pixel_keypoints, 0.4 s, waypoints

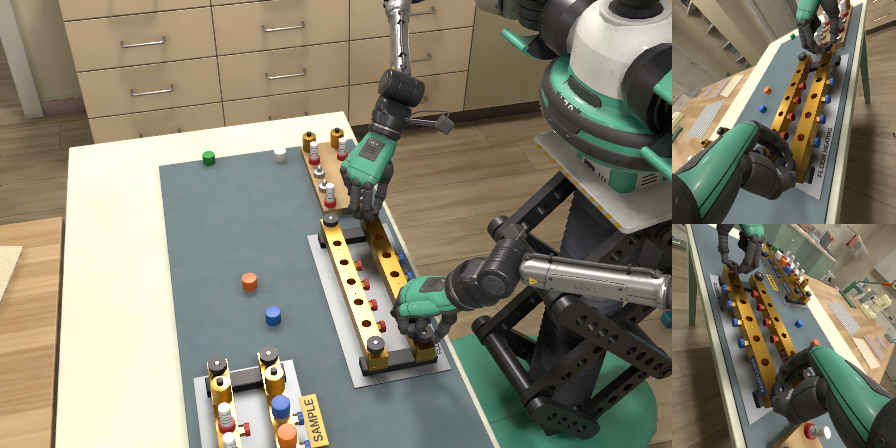R 65 -26 1371, 1 75 66, -60 53 -60, 19, tips 15 29 124, 23 63 125, 6 64 125, -10 43 56, -22 42 51. L 134 162 1149, 1 76 65, 86 33 -39, 19, tips 17 -29 124, 24 -63 125, 6 -63 126, -10 -40 63, -21 -39 56. Base. Camera 945, 0 -76 -65

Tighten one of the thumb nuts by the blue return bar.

R536396500541475493527479507t501515496i499494498m500491496r500500500l501499501 L592573500590667499582650501t500483495i499507498m500509496r500500496l500500497 B500500500
